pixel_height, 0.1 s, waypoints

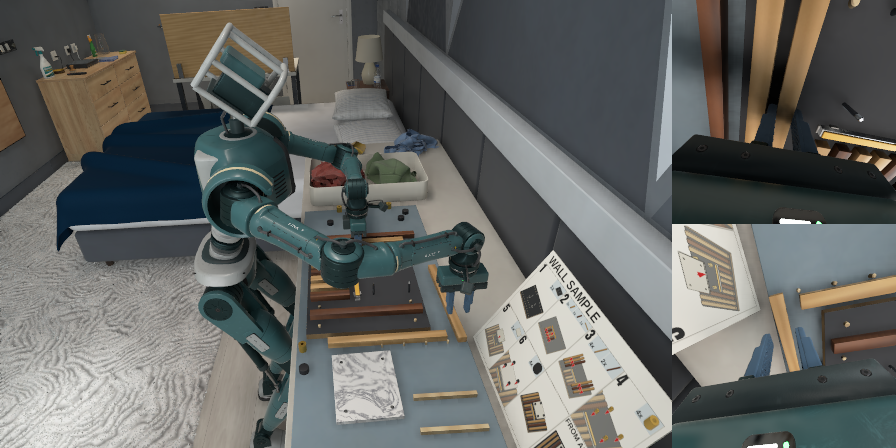R 268 774 822, 0 100 0, -100 0 -8, 32. L 30 808 1155, 0 100 0, 3 0 -100, 21. Base. Camera 858, -3 53 85, 100 5 0

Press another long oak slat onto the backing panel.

R457307084500501500500 L357248041500501499479 B500500500
